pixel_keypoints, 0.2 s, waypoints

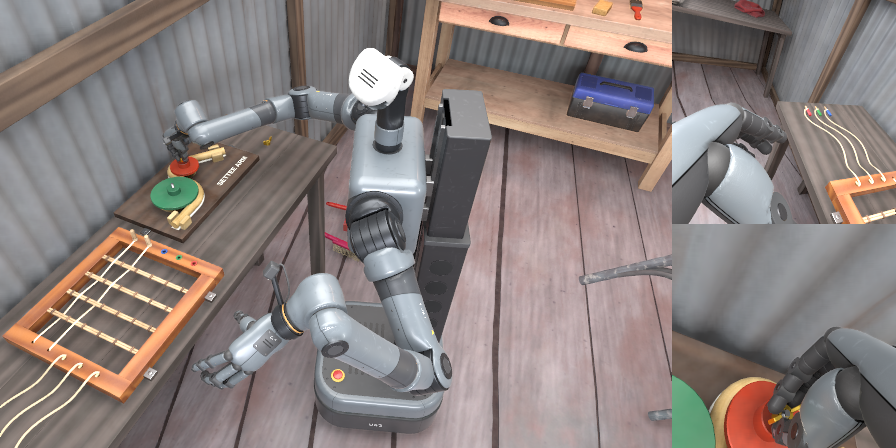R -494 -212 1564, 0 69 72, -73 -49 48, 8, tips 10 33 122, 24 48 121, 6 66 124, -14 43 57. L -209 216 901, -67 13 73, 44 -73 53, 96, tips 17 13 122, 29 -106 123, 6 -107 125, -18 -107 121. Base. Camera 1077, 1 -69 -72

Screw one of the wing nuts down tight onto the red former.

R335352500350405496339393505t506489501i502523503m500512500r500497508 L421680500 B500500500
